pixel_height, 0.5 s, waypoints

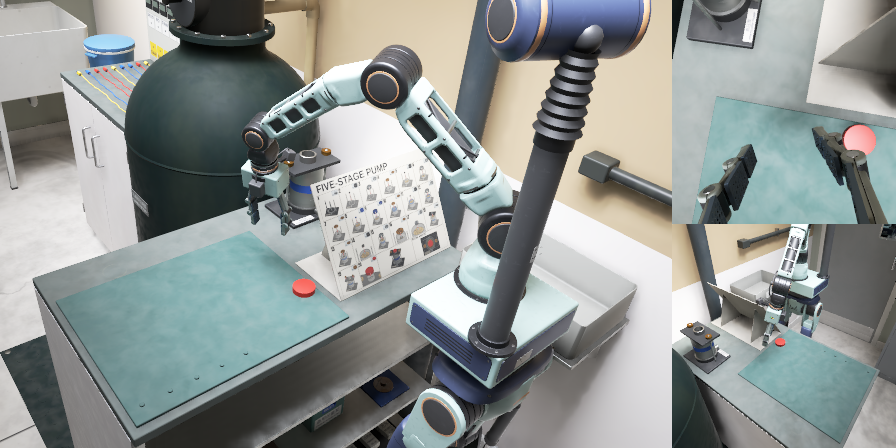R -99 823 1250, 7 97 22, 91 3 -42, 74. Base. Camera 974, 5 55 84, 100 -8 0

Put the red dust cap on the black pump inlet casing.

R301268077507483495500 B500500500
